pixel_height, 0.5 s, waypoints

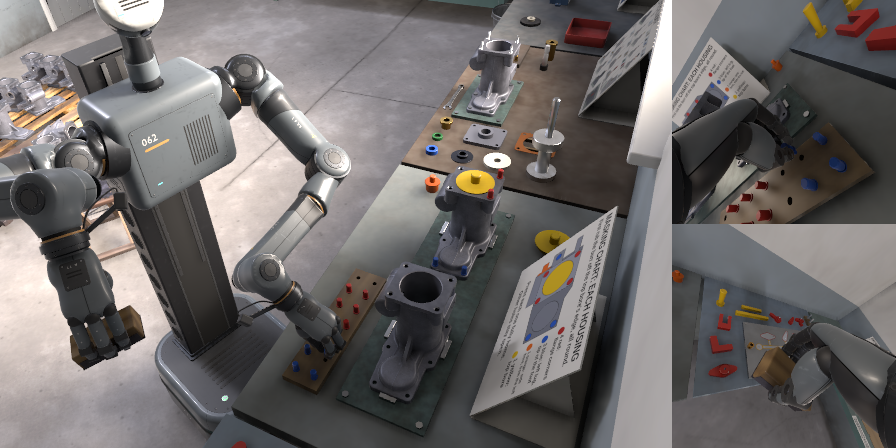R -376 661 512, -1 100 0, 41 0 -91, 42, tips 16 15 124, 26 73 125, 6 73 124, -15 73 121. L -90 979 691, 14 99 7, -86 9 51, 3, tips 17 -38 123, 24 -58 125, 6 -57 124, -13 -40 61. Base. Camera 1040, -5 67 74, 100 7 0

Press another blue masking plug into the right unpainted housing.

R115330380500500500485t503535490i498482496m500489496r501495499 L339349085499538499497t501488496i499508497m500507497r500499496 B500500500
